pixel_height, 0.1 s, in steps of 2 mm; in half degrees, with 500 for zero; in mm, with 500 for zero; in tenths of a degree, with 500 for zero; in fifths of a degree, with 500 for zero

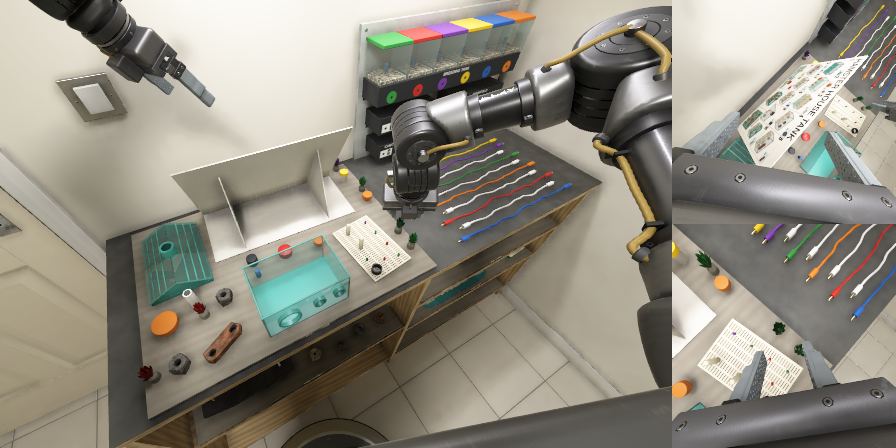R 171 502 478, 16 91 39, 98 -11 -14, 47. L -281 235 534, 31 86 41, 85 -5 -53, 110. Base. Head -9 49. Camera 1463, 0 75 66, 100 0 0

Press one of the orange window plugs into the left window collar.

R391202469518508499500 L184091614500500500500 B500500500
